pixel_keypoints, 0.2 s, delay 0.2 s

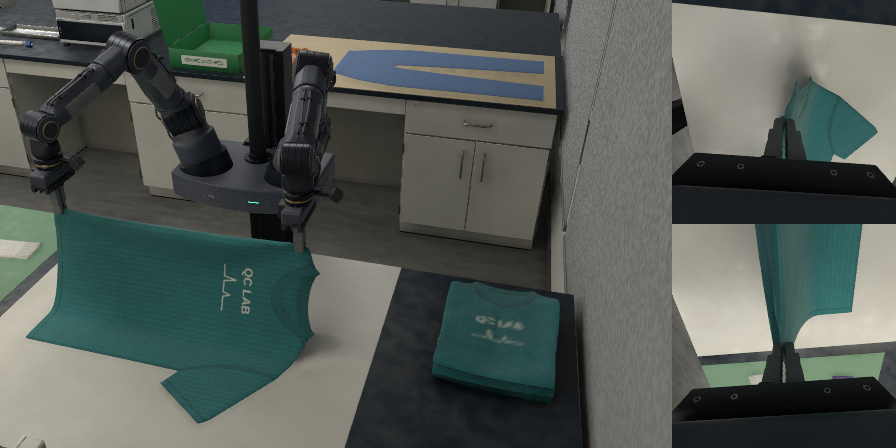R -693 -39 1696, -1 84 54, -26 52 -81, 4. L -83 50 1558, 0 84 54, -26 52 -81, 3. Base. Camera 1128, 0 -85 -53

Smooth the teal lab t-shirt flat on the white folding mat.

R220416512232477509228482513 L464468514464537514466532511 B500500500
